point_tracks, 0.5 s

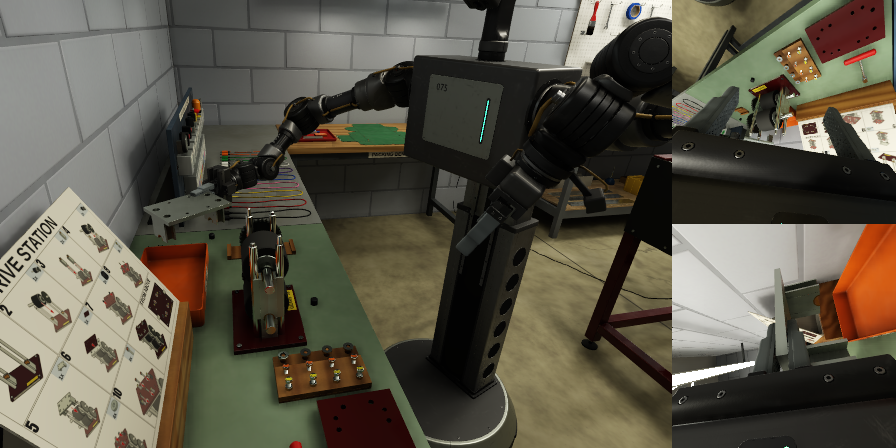R -380 -74 1119, -44 38 -81, -4 90 44, 10. L 214 12 622, -43 67 60, -54 34 -77, 100. Camera 1394, 4 -90 -43
0: (224.4, 182.7, 1.217)
1: (194.5, 190.7, 1.112)
2: (195.7, 200.9, 1.126)
10: (533.7, 171.4, 0.550)
11: (464.7, 246.0, 0.576)
12: (486.3, 217.6, 0.669)

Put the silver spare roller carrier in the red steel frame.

0: (223.0, 172.8, 1.132)
1: (206.9, 183.2, 1.019)
2: (207.7, 190.9, 1.027)
10: (534.4, 171.2, 0.551)
11: (465.3, 245.7, 0.576)
12: (486.8, 217.5, 0.669)
